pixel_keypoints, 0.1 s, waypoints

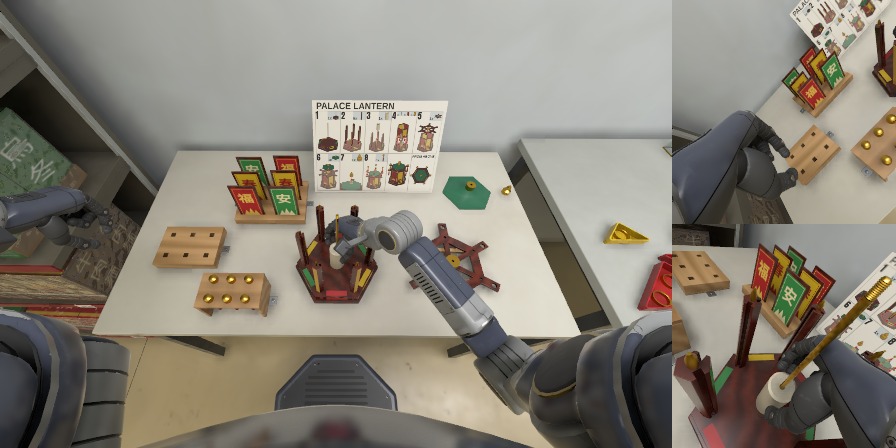R 2 66 699, -23 63 74, -49 -74 47, 49, tips 15 13 124, 24 77 125, 7 78 125, -10 42 58, -22 41 53. L -429 20 481, -1 54 84, -26 81 -52, 7, tips 15 -31 124, 16 -62 125, 7 -44 73, -10 -40 65, -21 -39 59. Base. Head 0 57. Camera 749, 0 -54 -84

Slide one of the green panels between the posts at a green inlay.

R512492499507553497492519503t500500500i500503500m500502500r500499503l501498505 L202452500258526497270504503t499503501i499496501m500500501r500500501l500500501 B500500500 E501499
